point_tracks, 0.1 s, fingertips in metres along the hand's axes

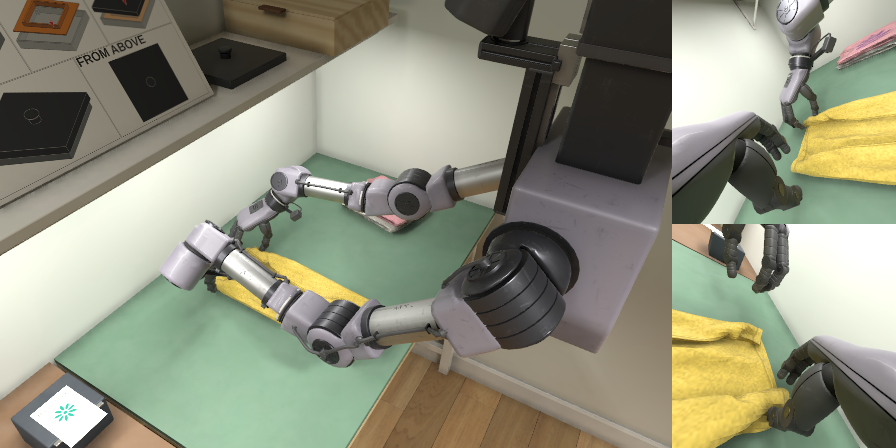R -221 64 1398, -12 80 58, -96 5 -28, 39, tips 15 20 124, 23 74 125, 5 75 125, -13 73 122, -34 74 109. L -278 120 1222, -2 62 78, 6 78 -62, 44, tips 15 -17 124, 23 -77 126, 5 -76 125, -13 -77 121, -34 -78 109. Base. Camera 938, 1 -79 -61
0: (252.1, 210.1, 1.328)
1: (261.9, 246.9, 1.406)
2: (239.1, 248.4, 1.390)
3 thumb: (0.015, 0.020, 0.124)
4 index: (0.023, 0.074, 0.125)
5 middle: (0.005, 0.075, 0.125)
6 ring: (-0.013, 0.073, 0.122)
7 little: (-0.034, 0.074, 0.109)
10: (204.3, 244.5, 1.128)
11: (212.2, 287.7, 1.202)
12: (214.6, 263.9, 1.242)
13 thumb: (0.015, -0.017, 0.124)
14 index: (0.023, -0.077, 0.126)
15 middle: (0.005, -0.076, 0.125)
16 ring: (-0.013, -0.077, 0.121)
17 little: (-0.034, -0.078, 0.109)
base: (0.000, 0.000, 0.000)

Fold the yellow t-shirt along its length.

0: (251.8, 210.5, 1.329)
1: (260.5, 247.4, 1.406)
2: (239.9, 248.7, 1.391)
3 thumb: (0.015, 0.024, 0.124)
4 index: (0.023, 0.072, 0.125)
5 middle: (0.005, 0.072, 0.125)
6 ring: (-0.013, 0.070, 0.122)
7 little: (-0.033, 0.070, 0.109)
10: (204.2, 244.5, 1.128)
11: (212.1, 287.6, 1.202)
12: (214.5, 263.9, 1.242)
14 index: (0.023, -0.077, 0.125)
15 middle: (0.005, -0.077, 0.125)
16 ring: (-0.014, -0.077, 0.121)
17 little: (-0.035, -0.078, 0.109)
